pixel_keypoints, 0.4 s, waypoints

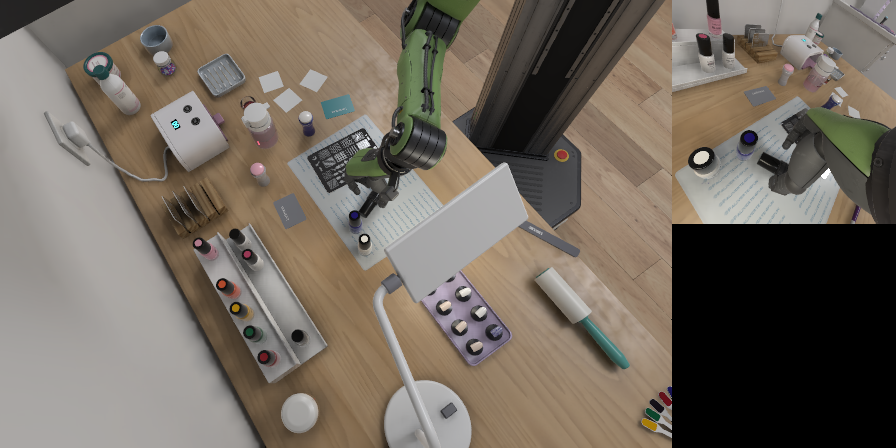R 66 -56 861, 16 52 84, -79 -44 43, 29, tips 15 16 124, 15 77 125, 6 44 75, -10 41 67. Camera 842, -8 -35 -93

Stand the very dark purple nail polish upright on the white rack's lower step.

R524399503540464504523451501t500502500i500498500m500500500r500500500
